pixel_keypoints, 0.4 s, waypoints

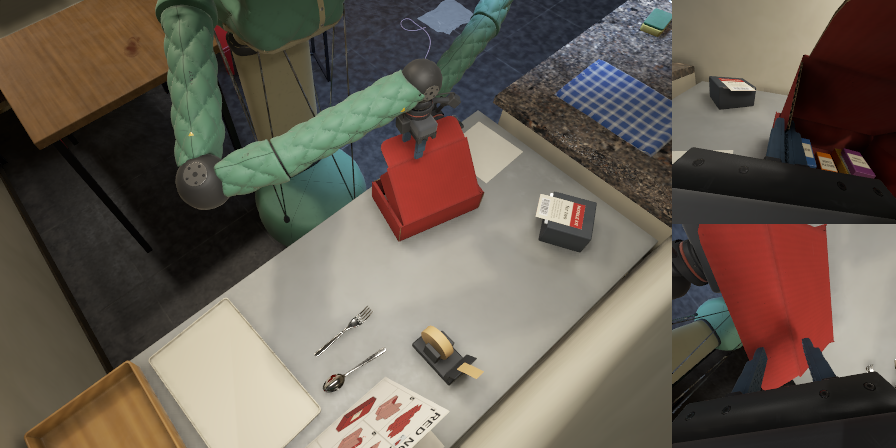R 189 -195 1170, 5 51 86, 41 78 -48, 50. L 339 -183 1296, 43 80 -43, -90 38 -19, 2. Base. Camera 1151, -5 -51 -86

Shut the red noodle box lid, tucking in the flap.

R577345527567379524580408524 L599352498619400500624398499 B500500500
